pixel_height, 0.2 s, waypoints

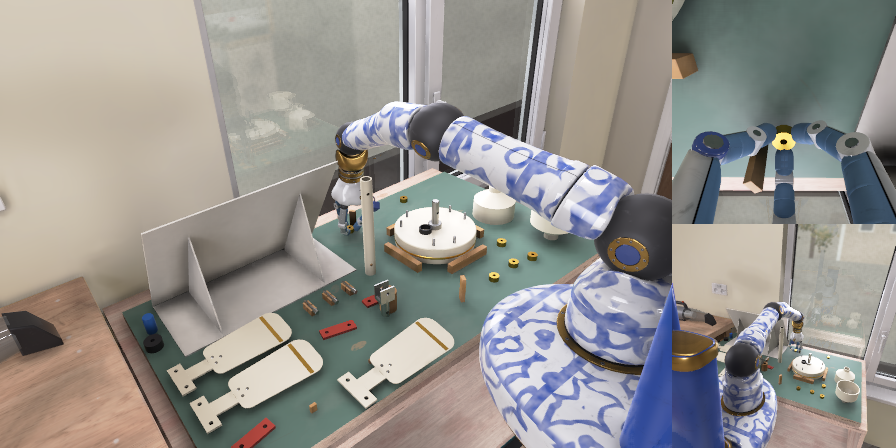R -17 679 1099, -8 99 11, -99 -7 -11, 17, tips 0 -16 146, 14 8 146, -14 8 146. Base. Camera 733, -4 52 85, 100 8 0

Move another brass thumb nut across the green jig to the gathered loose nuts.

R355221078500494500485t500506497i492496496m507496496
